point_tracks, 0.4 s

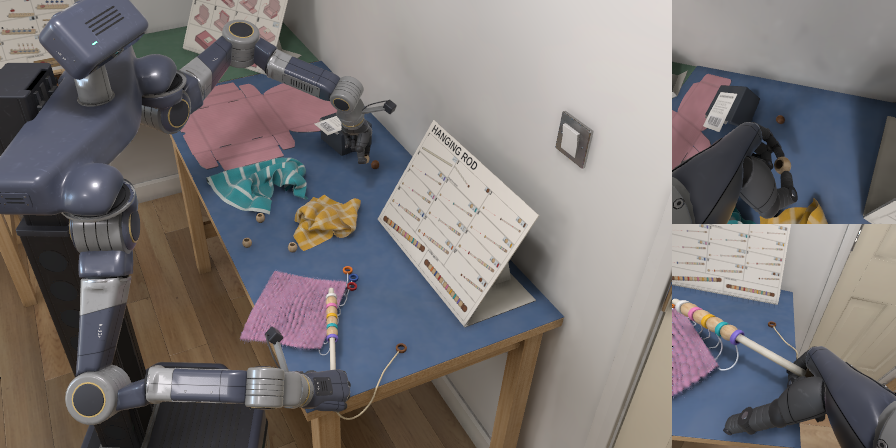R -13 338 1438, 1 42 91, 98 -17 7, 36, tips 60 -13 115, 21 42 62, 5 33 87, -10 37 59, -15 24 69. L 76 -163 1903, 6 93 36, -20 36 -91, 9, tips 17 -29 107, 18 -63 108, 6 -44 65, -10 -42 57, -22 -41 52. Base. Camera 1953, -2 -78 -63
0: (327.4, 377.1, 1.329)
1: (314.9, 392.8, 1.436)
2: (342.0, 387.6, 1.440)
3: (0.060, -0.013, 0.115)
4: (0.021, 0.042, 0.062)
5: (0.005, 0.033, 0.087)
6: (-0.010, 0.037, 0.059)
7: (-0.015, 0.024, 0.069)
10: (361.4, 117.8, 1.860)
11: (362.6, 163.6, 1.890)
12: (364.4, 160.5, 1.916)
13: (0.017, -0.029, 0.107)
14: (0.018, -0.063, 0.108)
15: (0.006, -0.044, 0.065)
16: (-0.010, -0.042, 0.057)
17: (-0.022, -0.041, 0.052)
base: (0.000, 0.000, 0.000)

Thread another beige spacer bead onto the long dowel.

0: (337.0, 376.2, 1.330)
1: (324.7, 391.6, 1.437)
2: (351.7, 386.7, 1.440)
3: (0.060, -0.013, 0.116)
5: (0.005, 0.033, 0.088)
6: (-0.011, 0.040, 0.057)
7: (-0.013, 0.024, 0.068)
10: (361.3, 117.8, 1.859)
11: (362.8, 163.0, 1.893)
12: (364.0, 160.9, 1.911)
13: (0.017, -0.031, 0.105)
14: (0.018, -0.059, 0.106)
16: (-0.011, -0.042, 0.057)
17: (-0.021, -0.041, 0.053)
base: (-0.023, -0.011, 0.018)
